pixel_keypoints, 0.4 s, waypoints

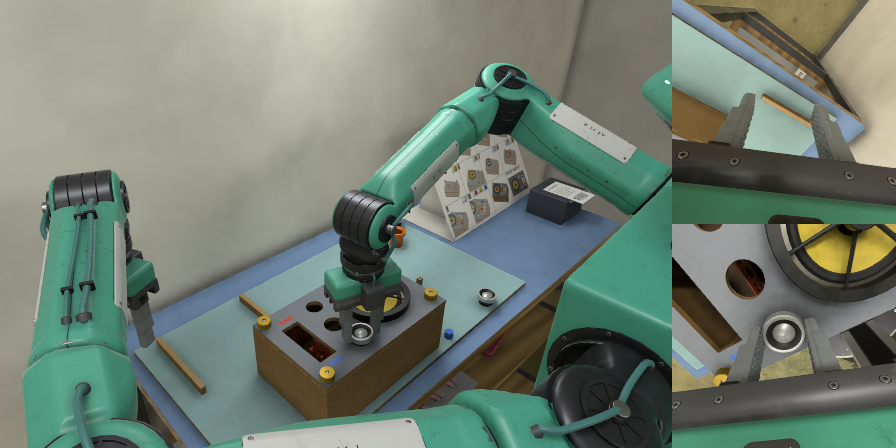R 41 172 813, 0 86 51, 92 -21 34, 40. L -296 152 709, 0 86 52, -92 -20 33, 56. Base. Camera 716, 0 -86 -51

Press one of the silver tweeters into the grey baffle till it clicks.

R526583513510675514537663510 L272555499272647500314668500 B500500500
